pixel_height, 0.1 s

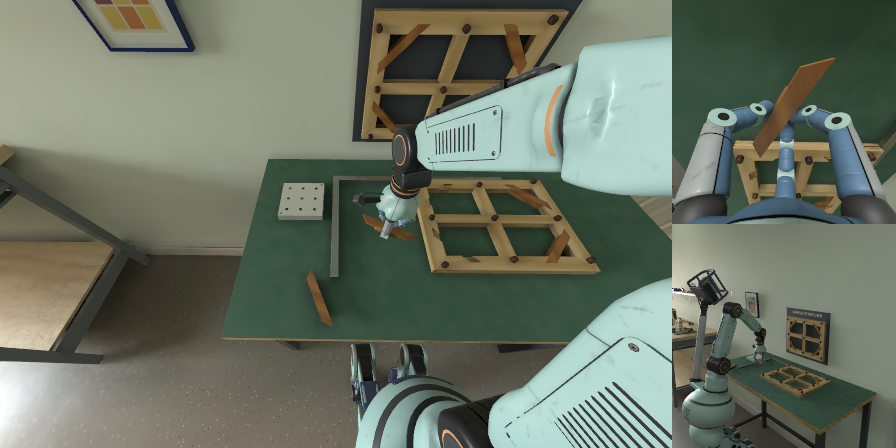R 139 491 317, 0 100 2, 46 -1 89, 15, tips 0 -21 147, 8 9 143, -9 9 143. Base. Camera 560, 0 83 55, 100 0 0

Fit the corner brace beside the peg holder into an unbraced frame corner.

R413229069500512498485t500512495i497494497m503494497
